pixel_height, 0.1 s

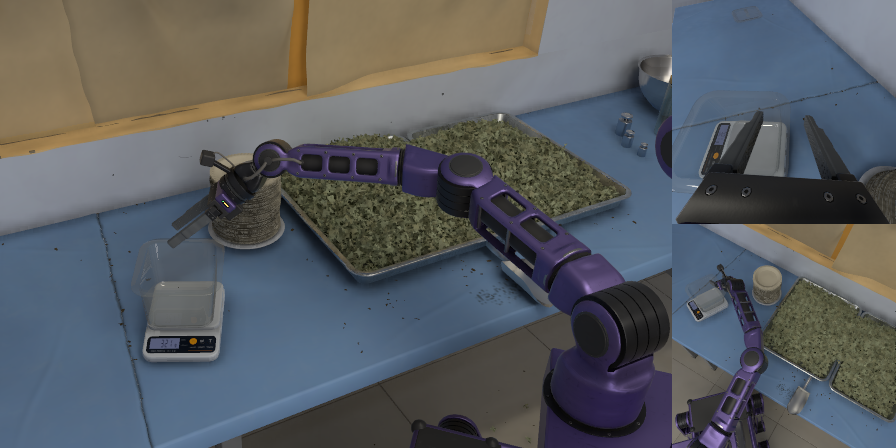R -271 846 1192, -76 64 -12, -7 11 99, 60. Camera 1001, 2 56 83, 100 -4 0

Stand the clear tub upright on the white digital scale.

R184216191500500500500
